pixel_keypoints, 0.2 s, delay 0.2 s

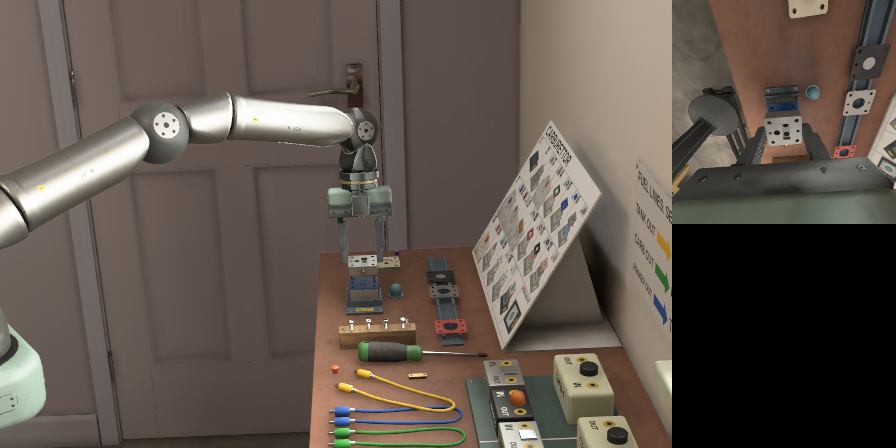R 47 56 1984, 5 99 16, 100 -5 -2, 50. Base. Camera 845, -5 -93 -35

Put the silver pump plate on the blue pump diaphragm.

R522452501507553501544550501 B500500500
